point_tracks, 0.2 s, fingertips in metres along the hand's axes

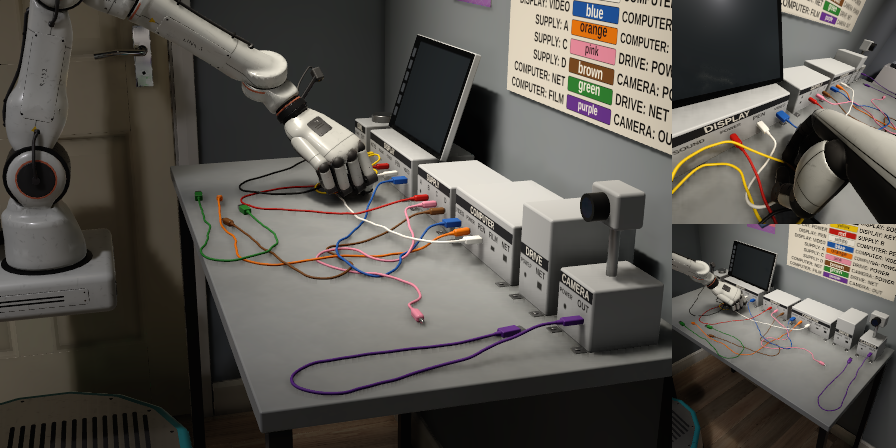R 35 -61 1897, 27 80 54, 68 24 -69, 2, tips 24 49 155, 25 84 157, 9 61 105, -14 57 94, -30 56 85. Base. Camera 1327, -1 -95 -31
0: (336.5, 141.6, 1.832)
1: (348.6, 191.1, 1.904)
2: (356.2, 193.5, 1.889)
3 thumb: (0.024, 0.049, 0.155)
4 index: (0.025, 0.084, 0.157)
5 middle: (0.009, 0.061, 0.105)
6 ring: (-0.014, 0.057, 0.094)
7 little: (-0.030, 0.056, 0.085)
base: (0.000, 0.000, 0.000)

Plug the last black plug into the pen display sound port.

0: (336.0, 142.3, 1.833)
1: (348.3, 191.7, 1.905)
2: (356.0, 194.1, 1.890)
4 index: (0.025, 0.084, 0.156)
5 middle: (0.008, 0.061, 0.106)
7 little: (-0.029, 0.056, 0.085)
